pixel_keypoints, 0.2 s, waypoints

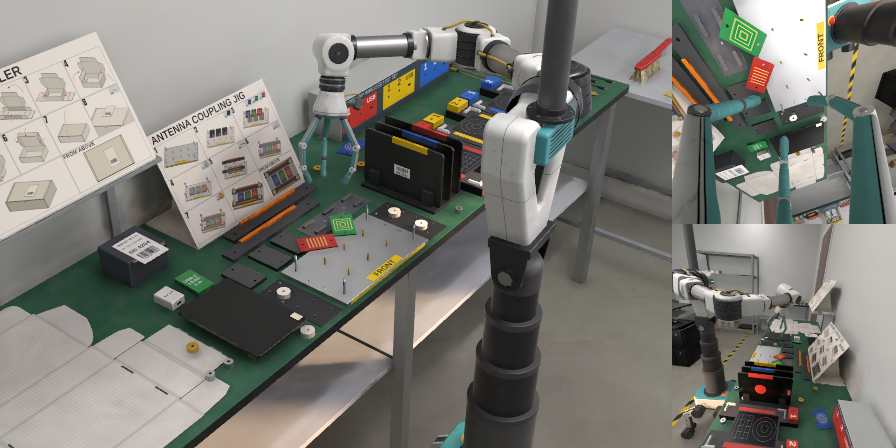R -25 -110 2283, -7 96 26, 12 27 -96, 80, tips 0 -47 200, 40 23 200, -40 23 200. Base. Camera 1368, 0 -84 -55

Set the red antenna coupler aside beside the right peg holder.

R484362497480426501487446507t500500500i500500500m500500500
